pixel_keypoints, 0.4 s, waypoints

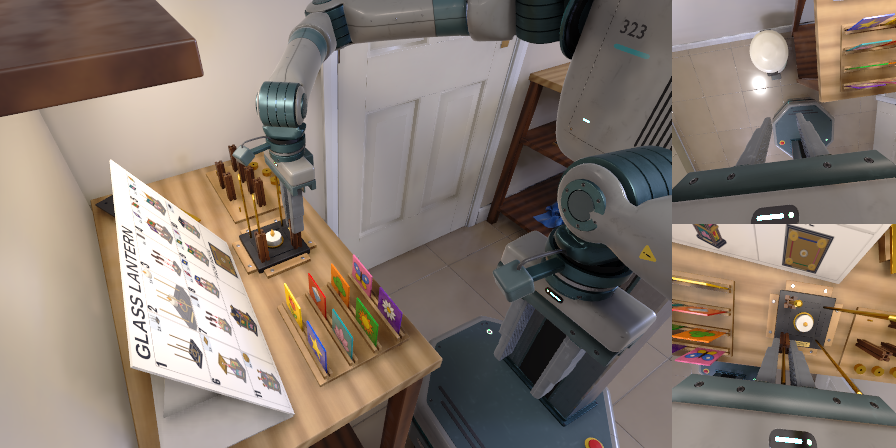R -86 -3 832, 1 75 66, -50 -57 66, 17. L 227 173 485, 1 75 66, -50 -57 65, 46. Base. Camera 630, -1 -75 -66

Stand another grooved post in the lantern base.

R454426501464508495452487506 L719620502 B500500500
